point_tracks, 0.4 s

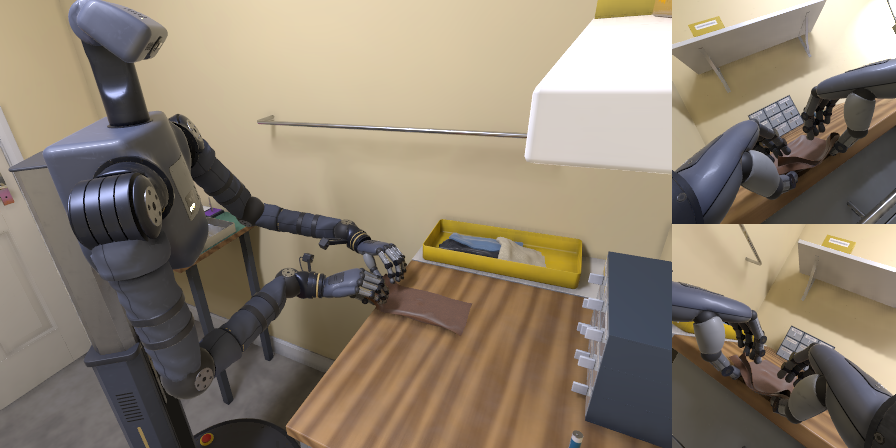R 103 180 994, 78 55 30, 62 -60 -50, 26, tips 15 26 124, 21 67 125, 4 69 125, -12 67 122, -27 69 109. L 139 149 1048, 39 88 -29, -44 45 78, 27, tips 15 -26 124, 21 -66 125, 4 -69 125, -13 -67 122, -27 -69 109. Base. Camera 768, -8 -89 -44
0: (339.0, 270.3, 0.957)
1: (370.1, 300.0, 1.005)
2: (382.7, 290.4, 0.982)
3: (0.015, 0.026, 0.124)
4: (0.021, 0.067, 0.125)
5: (0.004, 0.069, 0.125)
6: (-0.012, 0.067, 0.122)
7: (-0.027, 0.069, 0.109)
10: (369.3, 239.2, 1.083)
11: (383.3, 282.8, 1.067)
12: (393.0, 276.7, 1.030)
13: (0.015, -0.026, 0.124)
14: (0.021, -0.066, 0.125)
15: (0.004, -0.069, 0.125)
16: (-0.013, -0.067, 0.122)
17: (-0.027, -0.069, 0.109)
base: (0.000, 0.000, 0.000)

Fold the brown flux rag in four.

0: (337.3, 271.7, 0.960)
1: (370.2, 299.9, 1.004)
2: (379.1, 293.1, 0.988)
3: (0.015, 0.033, 0.124)
4: (0.021, 0.060, 0.125)
5: (0.004, 0.061, 0.125)
6: (-0.012, 0.060, 0.122)
7: (-0.027, 0.062, 0.109)
10: (368.5, 240.1, 1.087)
11: (383.8, 282.7, 1.066)
12: (390.9, 278.3, 1.039)
13: (0.015, -0.032, 0.124)
14: (0.021, -0.060, 0.125)
15: (0.004, -0.062, 0.125)
16: (-0.013, -0.060, 0.122)
17: (-0.027, -0.062, 0.109)
